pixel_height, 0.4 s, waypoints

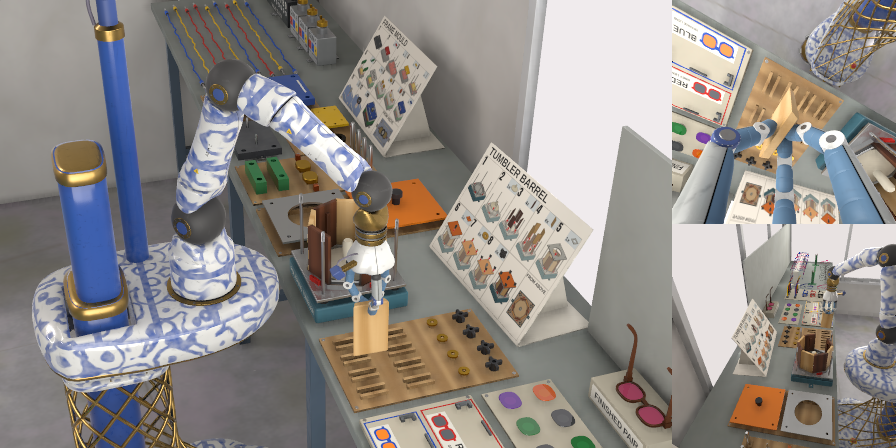R 68 1154 1558, 0 100 -1, -26 1 97, 7, tips 0 -17 147, 6 5 144, -7 5 144. Base. Camera 1349, 0 53 85, 100 0 0

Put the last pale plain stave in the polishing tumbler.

R359245266501515501493t500515492i496489495m504489495 B500500500
